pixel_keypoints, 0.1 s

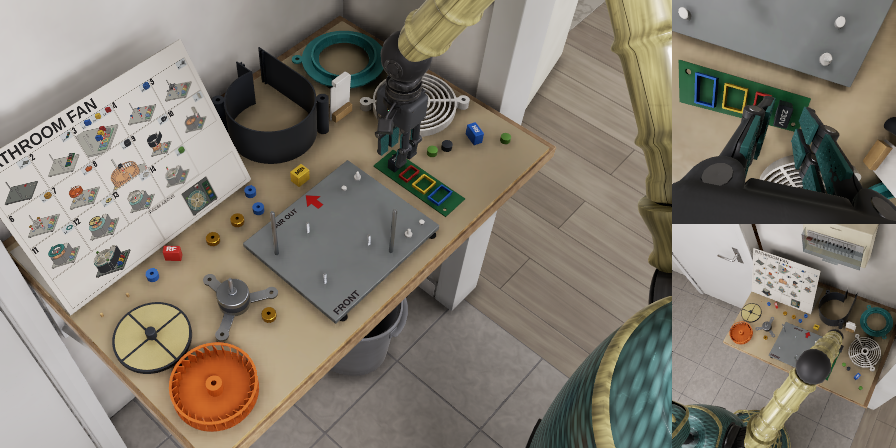R 118 -147 1466, 0 59 81, -72 -56 41, 34. Base. Camera 2008, 0 -60 -80

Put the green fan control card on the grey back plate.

R564319502569396502550376501
